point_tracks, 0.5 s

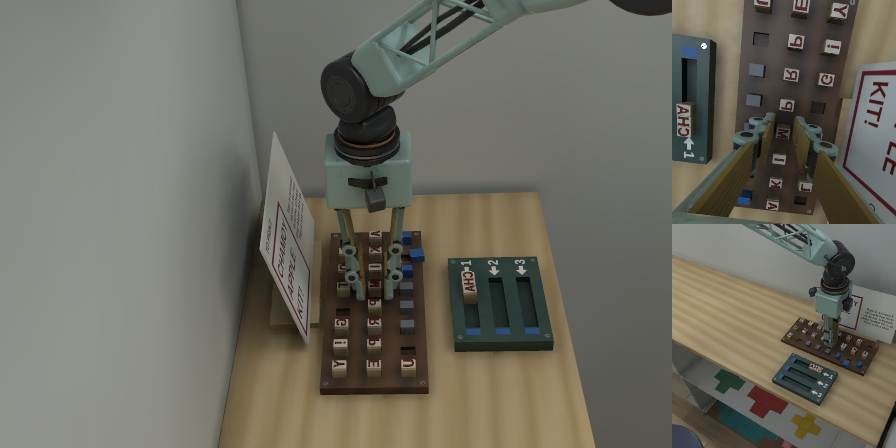R 58 87 1414, 6 80 59, -100 2 7, 29. Base. Camera 1850, -6 -80 -60
0: (370.0, 216.4, 1.342)
1: (389.5, 280.1, 1.412)
2: (357.1, 280.8, 1.416)
base: (0.000, 0.000, 0.000)

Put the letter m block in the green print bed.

0: (370.0, 216.9, 1.343)
1: (383.5, 280.7, 1.413)
2: (363.0, 281.1, 1.415)
